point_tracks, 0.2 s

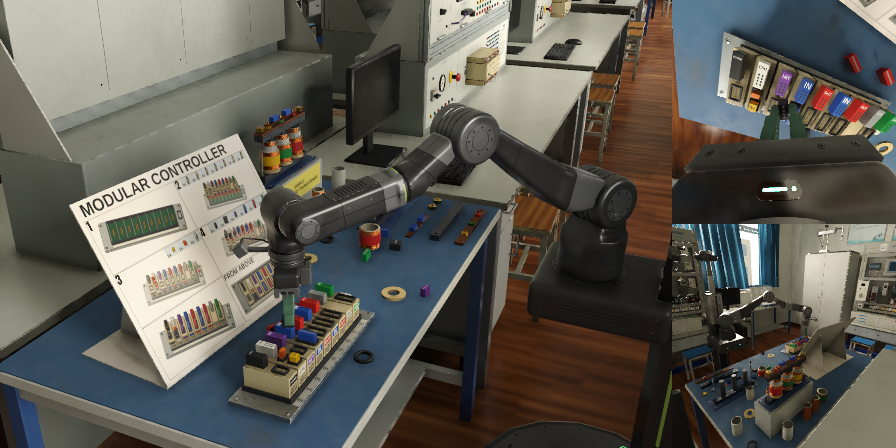R -91 180 1435, 1 91 42, -2 -42 91, 13. Base. Camera 886, -1 -91 -41
0: (286.1, 260.6, 1.385)
1: (287.9, 319.6, 1.420)
2: (288.6, 310.7, 1.450)
base: (0.000, 0.000, 0.000)

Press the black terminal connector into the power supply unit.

0: (280.7, 279.1, 1.338)
1: (281.1, 337.9, 1.379)
2: (284.6, 332.3, 1.396)
